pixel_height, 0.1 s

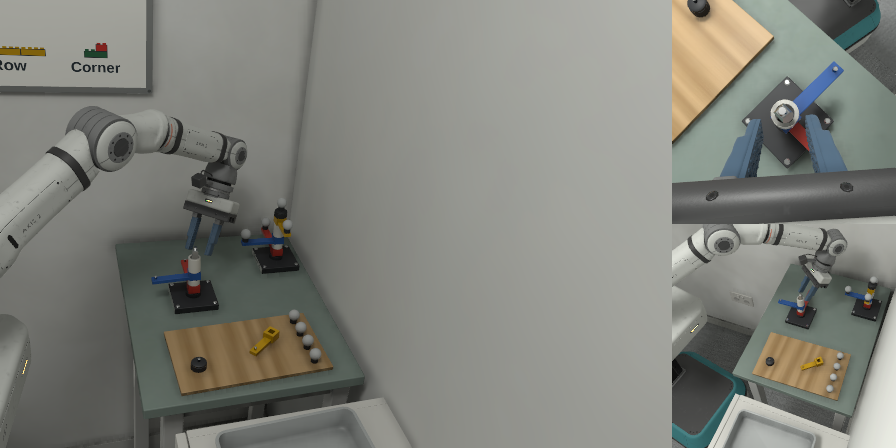R -192 833 1299, -17 86 -47, -94 1 34, 38. Camera 968, 7 49 87, 99 -14 0

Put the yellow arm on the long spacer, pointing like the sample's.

R204237158
